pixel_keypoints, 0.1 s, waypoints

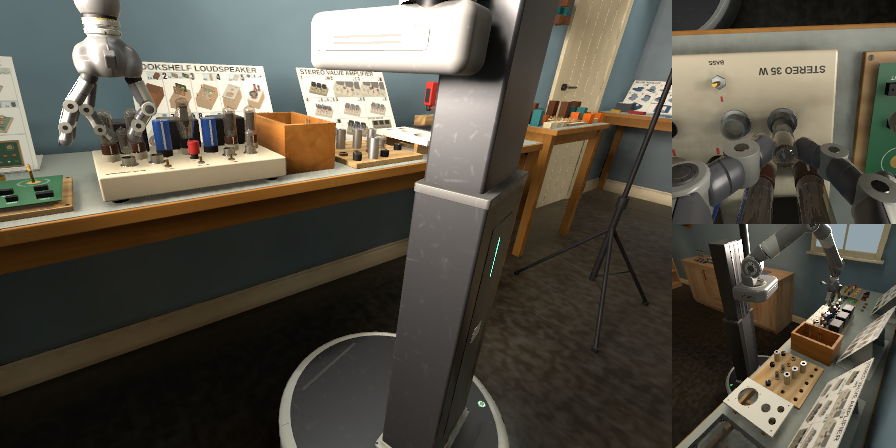R -445 -192 728, -5 92 40, -87 16 -47, 14, tips 0 -19 175, 30 95 176, 0 18 178, -30 95 176. Base. Camera 1086, 4 -91 -41

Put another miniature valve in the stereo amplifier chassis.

R280275510294368502284368511t500519491i500500500m500470485r500500500 B499500500
